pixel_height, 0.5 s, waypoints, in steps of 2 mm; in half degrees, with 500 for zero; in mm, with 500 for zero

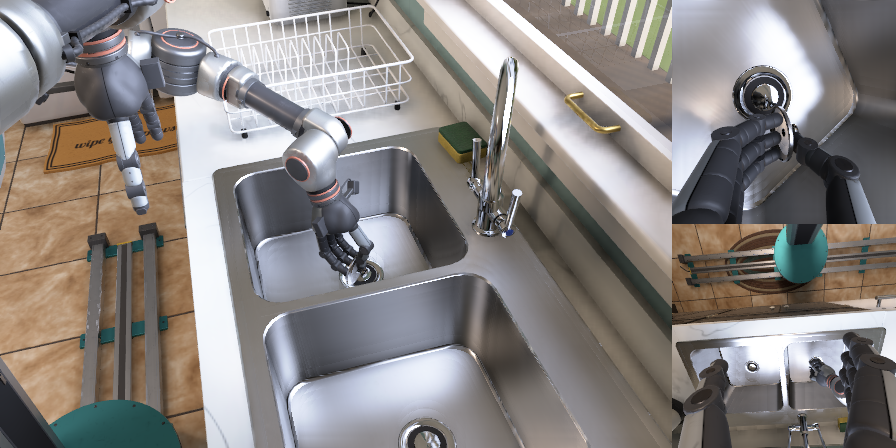R -273 439 618, 0 100 0, -24 0 97, 126, tips 0 -75 145, 23 74 147, 0 74 147, -23 74 147. L -14 838 825, 30 94 -17, 80 -34 -49, 5, tips 0 12 144, 23 -11 146, 0 -11 146, -23 -10 146. Camera 1660, -4 67 74, 100 6 0

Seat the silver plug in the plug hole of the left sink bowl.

L385267406482487464495t500488495i500507497m500506498r500507497
